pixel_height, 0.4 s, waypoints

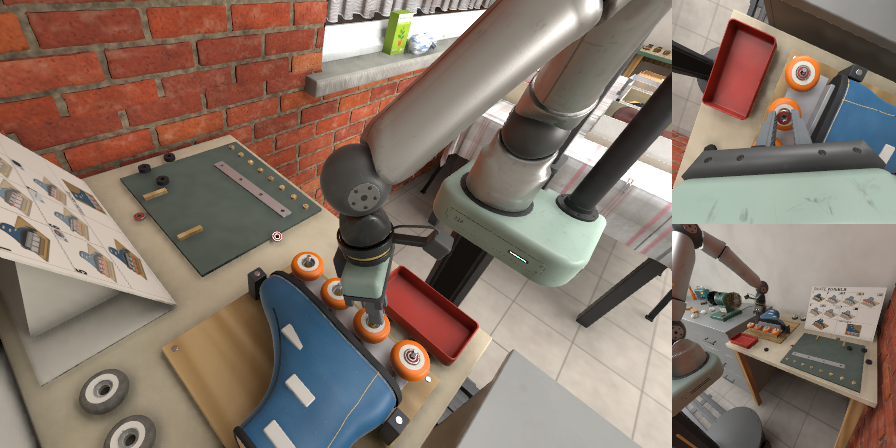R 122 415 265, 32 94 -9, -28 0 -96, 20. Base. Camera 526, 10 69 72, 99 -14 0

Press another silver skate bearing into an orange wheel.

R377308108500494500480 B500501500
